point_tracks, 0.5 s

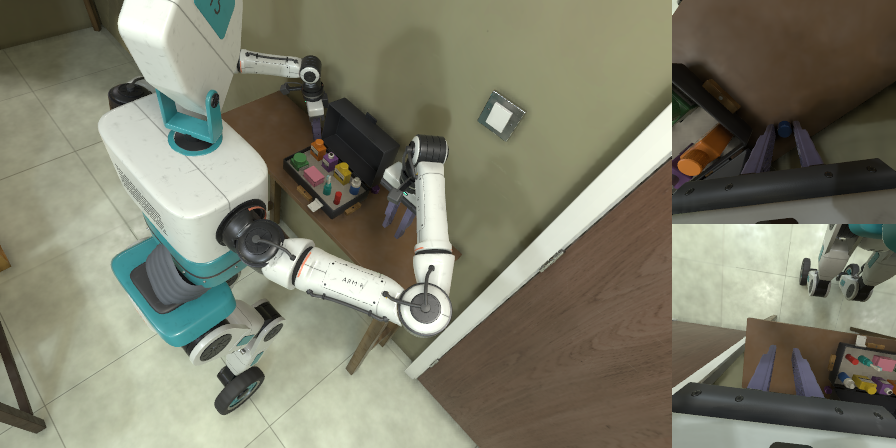R 141 8 985, -14 57 81, -66 -66 35, 30. L -66 -306 1393, 3 55 83, -17 -82 55, 34. Base. Camera 980, 14 -57 -81
0: (406.7, 195.6, 0.888)
1: (400.1, 233.2, 0.976)
2: (385.6, 219.7, 0.994)
10: (313.2, 106.4, 1.293)
11: (314.6, 128.7, 1.408)
12: (316.9, 139.5, 1.378)
base: (0.000, 0.000, 0.000)

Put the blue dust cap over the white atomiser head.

0: (406.8, 195.6, 0.888)
1: (400.1, 233.2, 0.976)
2: (385.6, 219.7, 0.994)
10: (313.2, 106.5, 1.293)
11: (315.4, 132.1, 1.398)
12: (316.2, 136.2, 1.387)
